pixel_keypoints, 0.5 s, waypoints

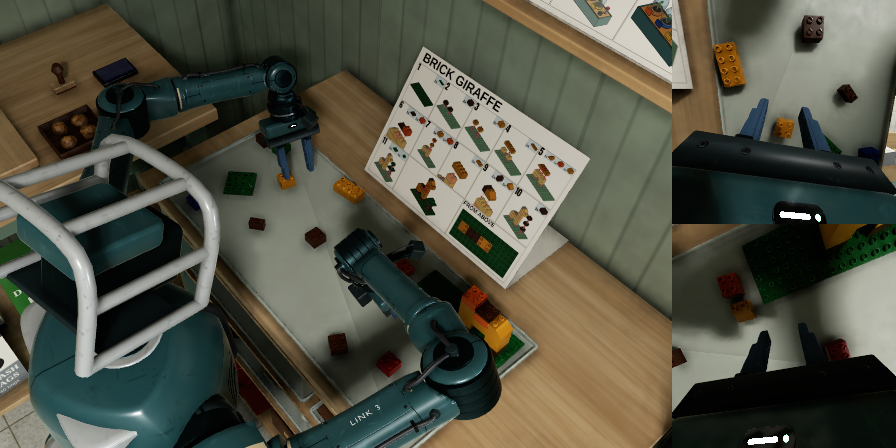R 95 141 1277, 29 46 84, 54 64 -54, 40. L -80 -115 1480, 15 84 52, -90 34 -28, 43. Base. Camera 1140, -1 -64 -77

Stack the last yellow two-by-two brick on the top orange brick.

R535575500 L437337526434419526462406525 B500500500
